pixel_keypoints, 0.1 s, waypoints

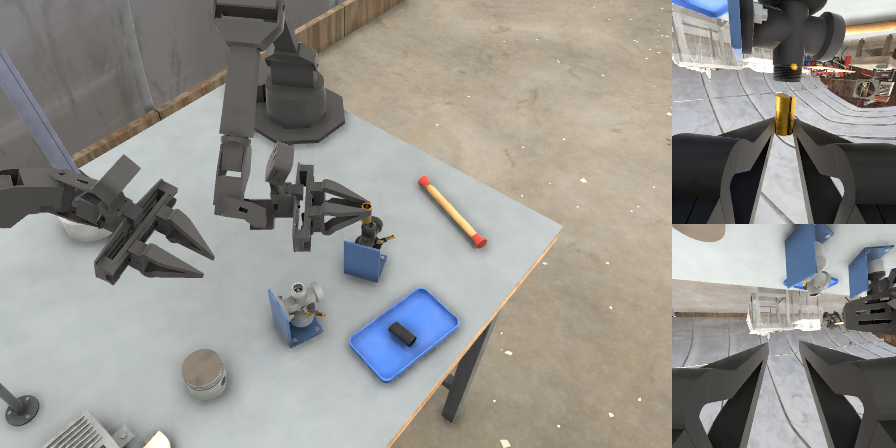R -175 49 711, 89 45 3, 34 -71 61, 28. L 41 -26 832, 100 1 -1, 1 -76 65, 15. Camera 748, -1 -66 -75

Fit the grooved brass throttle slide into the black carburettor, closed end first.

R283493502357576501375534501 L449477499527465497528483505
